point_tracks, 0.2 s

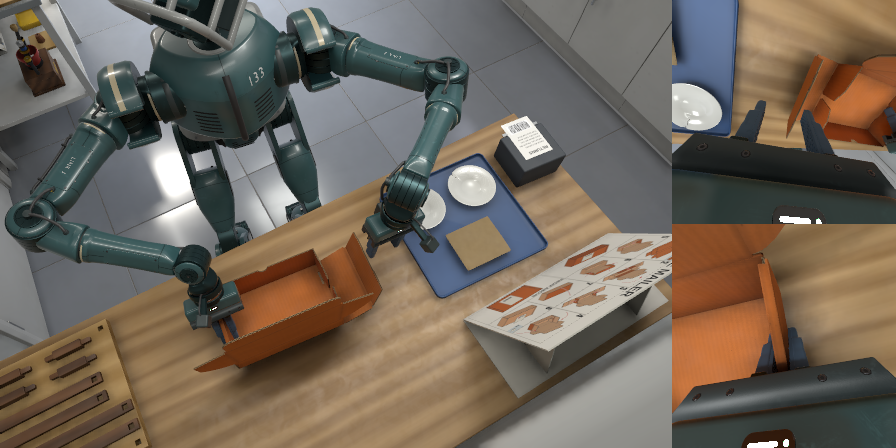R -231 244 1116, 22 79 57, -91 37 -16, 13. L 99 47 1075, -13 50 85, -87 36 -34, 50. Base. Camera 1121, -3 -46 -89
0: (208.5, 295.8, 1.048)
1: (235.8, 332.1, 1.118)
2: (221.3, 338.3, 1.113)
10: (395.4, 215.6, 0.972)
11: (368.1, 251.5, 1.063)
12: (396.1, 239.1, 1.087)
base: (0.000, 0.000, 0.000)

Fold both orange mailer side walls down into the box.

0: (209.4, 296.7, 1.056)
1: (236.0, 333.3, 1.125)
2: (221.6, 339.4, 1.120)
10: (403.1, 218.5, 0.985)
11: (373.0, 252.9, 1.074)
12: (401.8, 243.9, 1.097)
